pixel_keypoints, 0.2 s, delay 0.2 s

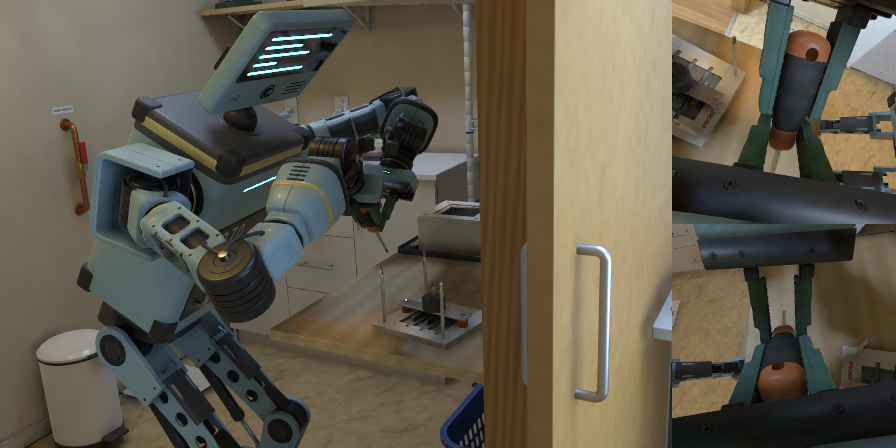R 62 -15 1420, 32 49 81, 92 5 -39, 31. L 73 -2 1445, -37 87 -33, -87 -19 46, 26. Base. Camera 542, -7 -96 -26

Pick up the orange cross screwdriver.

R512439500525487496535487504 L555422500521493503549501497 B500500500
